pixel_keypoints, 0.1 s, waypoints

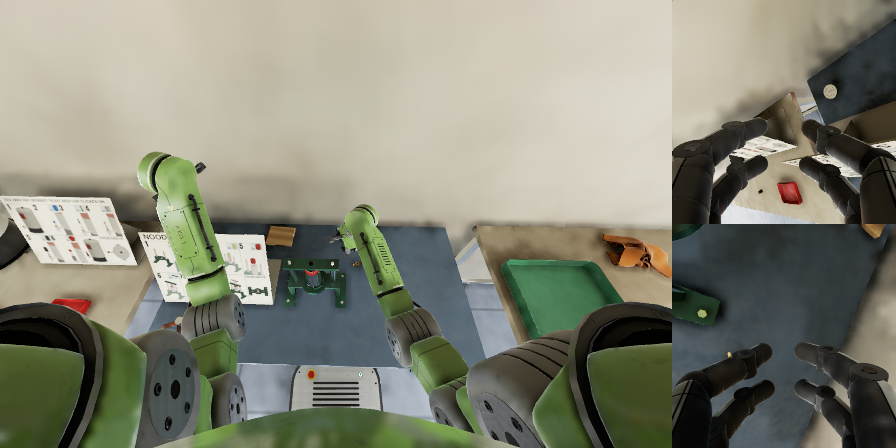R 37 71 869, -14 32 94, -34 -91 26, 18, tips 18 -17 146, 18 17 147, -18 17 146, -18 -16 147. L -463 -84 648, -55 4 84, 60 72 36, 28, tips 18 22 147, 18 -22 147, -18 -22 147, -18 22 147. Base. Head 0 54. Camera 889, 0 -58 -81

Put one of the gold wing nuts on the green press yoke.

R518515518515539509510523516t500500500i500500500m500500500r500500500 L338444499346462497334448502i500500500m500500500r500500500 B500500499
